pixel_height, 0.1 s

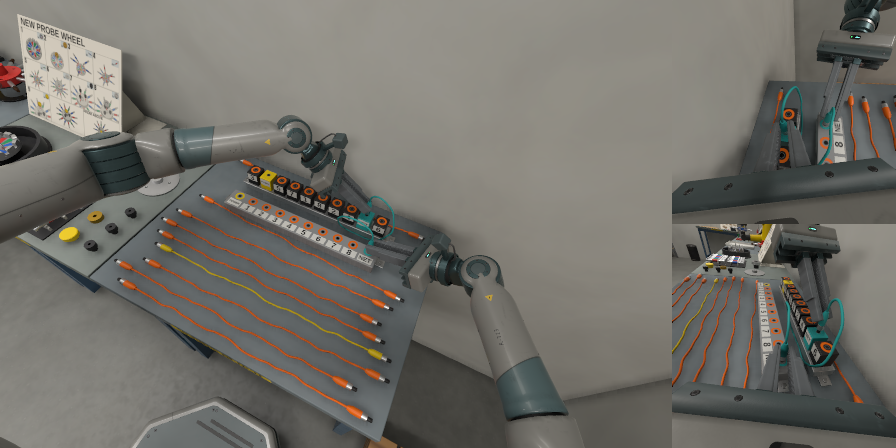R 144 619 409, -67 49 56, 64 0 77, 13. L 122 581 513, 71 70 -13, -18 0 -98, 13. Base. Camera 682, 6 79 61, 100 -8 0

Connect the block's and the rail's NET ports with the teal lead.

R372249049500500500487 L363207088500500500487 B500500500
